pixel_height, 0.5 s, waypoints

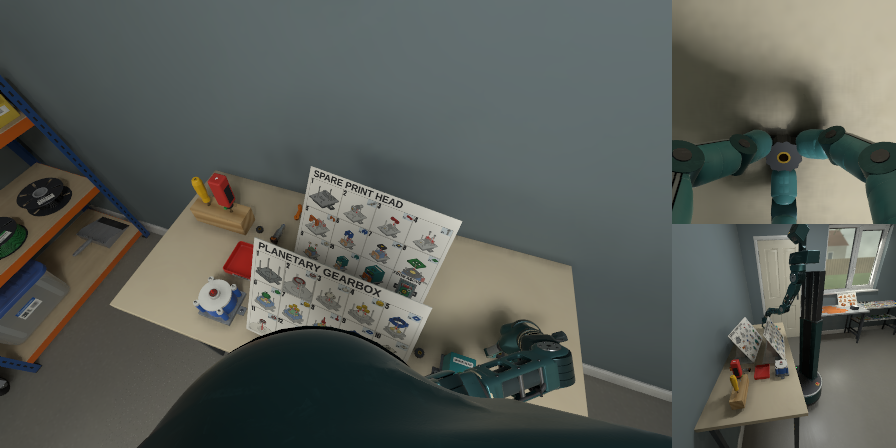R 432 845 167, 0 100 0, -39 0 -92, 20, tips 0 -19 152, 16 9 152, -15 9 152. Base. Camera 861, 0 82 57, 100 0 0

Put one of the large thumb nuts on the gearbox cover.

R502341078500486500485t500511495i485492491m517491491 B500500500
